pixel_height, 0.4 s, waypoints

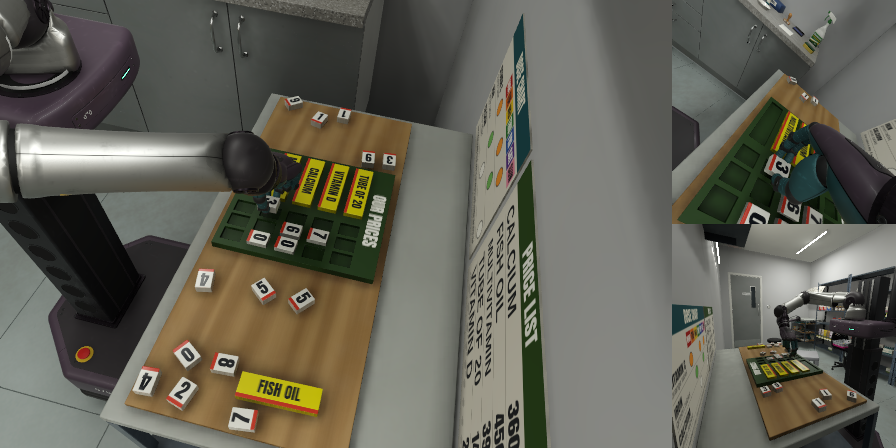R -77 619 523, 0 100 0, 23 0 97, 21, tips 15 29 124, 24 65 125, 6 66 125, -10 43 56, -22 42 51. Base. Camera 682, 6 79 61, 100 -7 0

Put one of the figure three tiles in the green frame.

R268200061500500500485t502517494i499491498m499492497r499500501l501499501 B500499500
